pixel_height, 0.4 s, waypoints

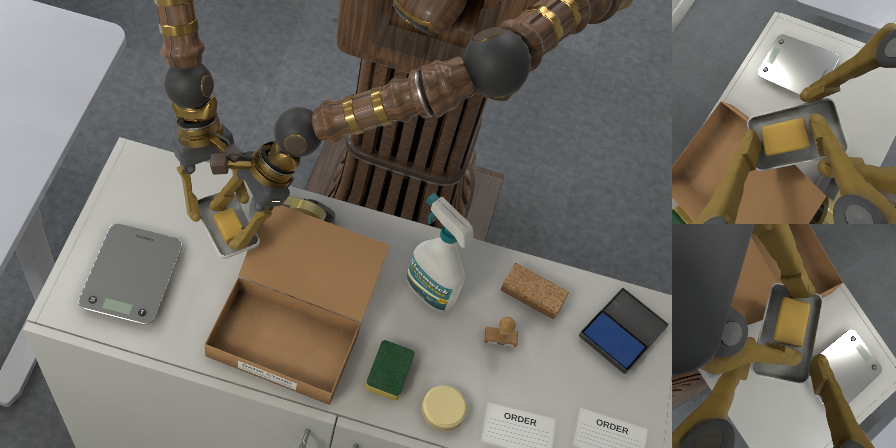R -82 1348 851, 21 88 -42, -90 0 -44, 67. L -59 1341 810, -47 85 -24, -46 0 89, 61. Camera 1483, 7 85 52, 100 -8 0

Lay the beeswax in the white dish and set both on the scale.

R216201136500500500492 L230217151500500500500
